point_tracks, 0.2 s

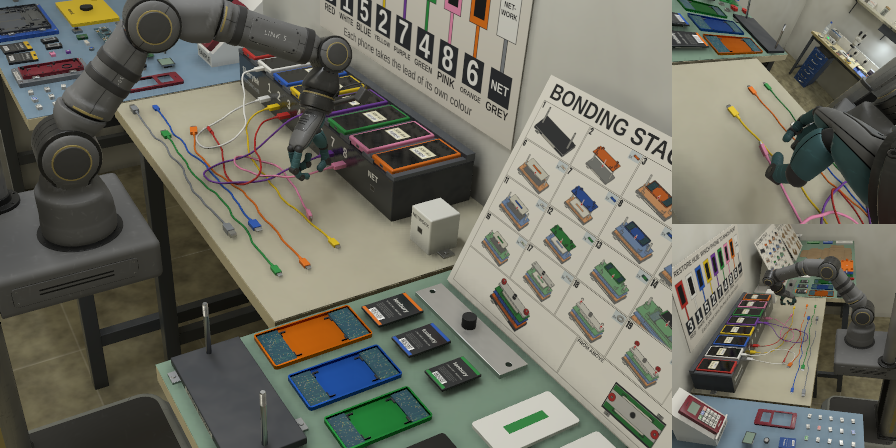R -40 -86 1488, 20 87 46, -71 45 -54, 10, tips 15 23 90, 14 56 92, 6 36 63. Base. Camera 802, 2 -84 -54
0: (297.9, 112.9, 1.433)
1: (318.9, 171.6, 1.496)
2: (306.5, 178.7, 1.480)
3: (0.015, 0.023, 0.090)
4: (0.014, 0.056, 0.092)
5: (0.006, 0.036, 0.063)
base: (0.000, 0.000, 0.000)

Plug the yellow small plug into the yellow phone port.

0: (312.4, 139.6, 1.402)
1: (330.7, 201.7, 1.457)
2: (315.8, 207.4, 1.444)
4: (0.015, 0.056, 0.091)
